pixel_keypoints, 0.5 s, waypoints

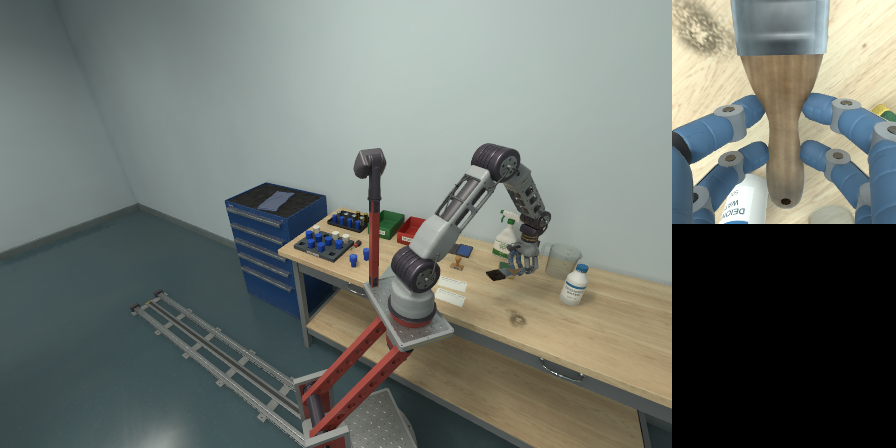R 790 194 1263, 7 88 48, -20 -46 87, 23, tips 18 -20 146, 18 20 146, -18 18 146, -18 -18 145. Base. Camera 984, -5 -88 -48

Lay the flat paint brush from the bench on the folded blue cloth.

R645500630643533632638529617t500515494i500479491m500481492r500519492
